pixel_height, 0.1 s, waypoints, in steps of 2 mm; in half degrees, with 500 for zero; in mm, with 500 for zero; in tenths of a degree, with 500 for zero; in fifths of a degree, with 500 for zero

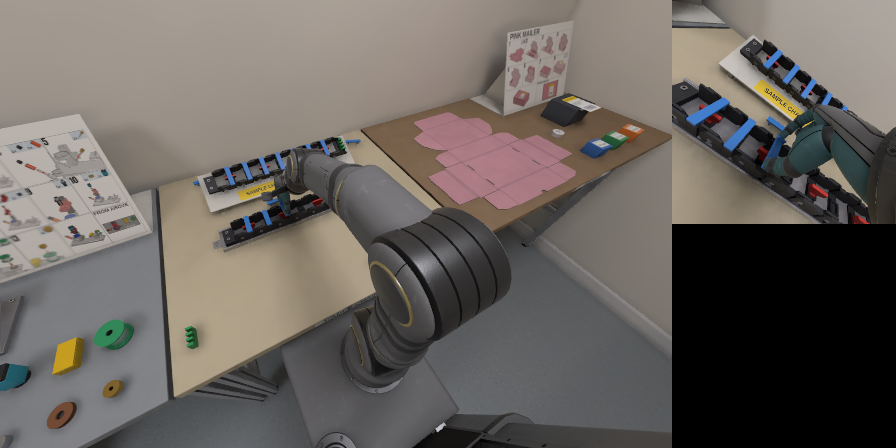R -141 464 433, -16 98 -8, -44 1 90, 22, tips 13 16 105, 13 65 106, 6 37 57. Base. Head -27 52. Camera 1375, 0 78 62, 100 0 0

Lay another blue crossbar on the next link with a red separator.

R283206452497501505485t500508499i501493499m500500500 B501500501 E501500
